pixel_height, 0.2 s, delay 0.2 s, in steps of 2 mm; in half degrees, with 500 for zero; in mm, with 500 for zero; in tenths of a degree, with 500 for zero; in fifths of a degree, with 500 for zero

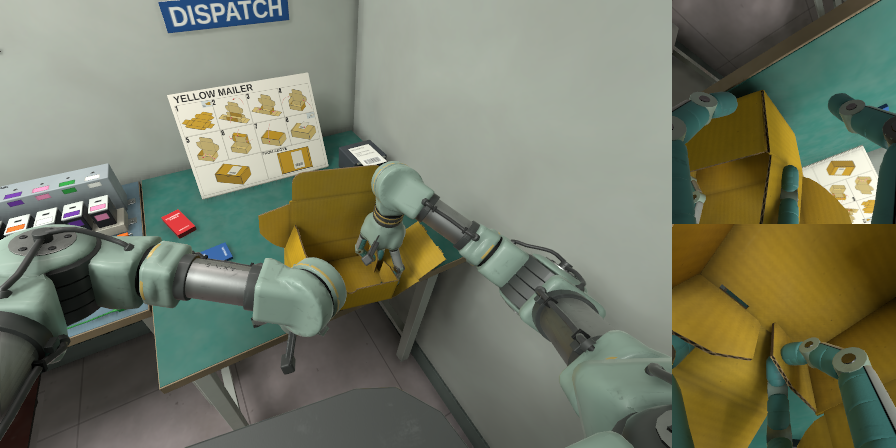R 94 585 494, -6 99 13, -55 -14 82, 41, tips 0 -71 147, 6 2 141, -7 -3 140. L -85 545 334, -22 86 46, -90 1 -44, 87, tips 0 49 147, 45 -26 146, -49 -21 146. Base. Head -18 44. Camera 1430, 0 69 72, 100 0 0

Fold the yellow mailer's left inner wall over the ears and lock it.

R374258420499500500496i490496495m510503496 L292305442503501502510t500501500i499500500m493483499 B500500500
